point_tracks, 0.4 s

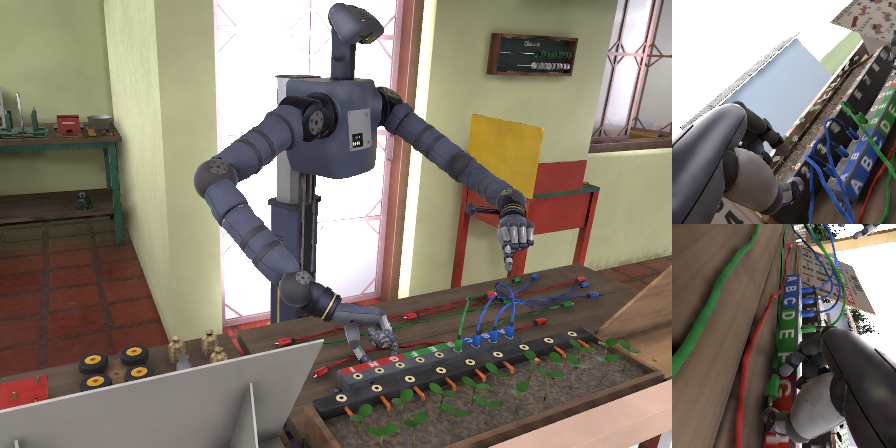R 93 269 1061, 42 87 -27, 88 -32 35, 24, tips 14 19 124, 15 73 125, 6 43 74, -10 40 66, -21 39 60. L 392 87 1212, -9 93 -36, 24 37 90, 15, tips 15 -26 124, 15 -68 125, 7 -44 74, -10 -40 66, -22 -39 60. Base. Camera 611, 4 -95 -32
0: (355.9, 303.6, 1.093)
1: (372.3, 363.1, 1.053)
2: (391.1, 354.1, 1.068)
3: (0.014, 0.019, 0.124)
4: (0.015, 0.073, 0.125)
5: (0.006, 0.043, 0.074)
6: (-0.010, 0.040, 0.066)
7: (-0.021, 0.039, 0.060)
10: (506.5, 212.6, 1.255)
11: (507.3, 263.7, 1.228)
12: (508.0, 258.9, 1.196)
13: (0.015, -0.026, 0.124)
14: (0.015, -0.068, 0.125)
15: (0.007, -0.044, 0.074)
16: (-0.010, -0.040, 0.066)
17: (-0.022, -0.039, 0.060)
base: (0.000, 0.000, 0.000)

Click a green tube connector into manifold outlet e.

0: (356.1, 304.4, 1.092)
1: (374.5, 363.0, 1.054)
2: (389.8, 355.6, 1.067)
3: (0.015, 0.027, 0.123)
4: (0.016, 0.066, 0.124)
5: (0.006, 0.043, 0.073)
6: (-0.010, 0.040, 0.065)
7: (-0.021, 0.039, 0.059)
10: (506.8, 212.9, 1.255)
11: (507.6, 264.0, 1.228)
12: (508.3, 259.2, 1.196)
15: (0.006, -0.044, 0.074)
16: (-0.010, -0.039, 0.066)
17: (-0.021, -0.039, 0.060)
